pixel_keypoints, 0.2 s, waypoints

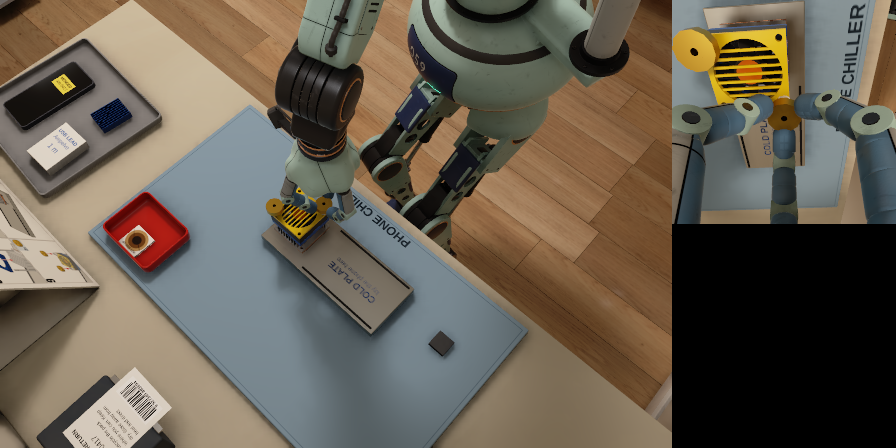R -17 -30 885, 0 46 89, 98 -19 10, 18, tips 0 -18 146, 15 8 146, -14 8 146. Base. Camera 888, -1 -46 -89

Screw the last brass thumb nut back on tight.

R485398500479464504495470496t500511495i485492492m514492492 B500500500
